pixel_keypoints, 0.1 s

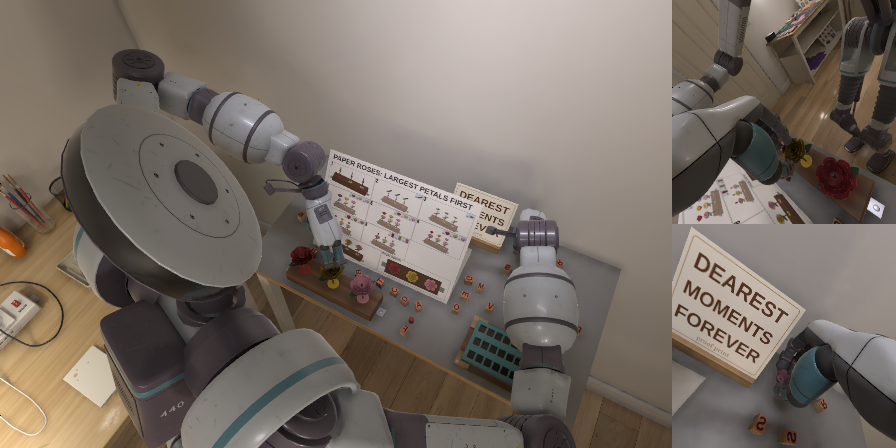R 506 53 1315, 9 53 84, 48 -76 44, 22, tips 21 37 153, 33 80 154, 9 78 154. L -21 75 1219, 9 59 80, -44 -70 56, 27, tips 22 -35 153, 34 -82 155, 9 -82 154. Base. Camera 1200, -8 -56 -82

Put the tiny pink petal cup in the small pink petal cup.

R694485466680529470684515467t501500500i500499500m500499500 L480480521481513519492529522t500500500i500500500 B500500500
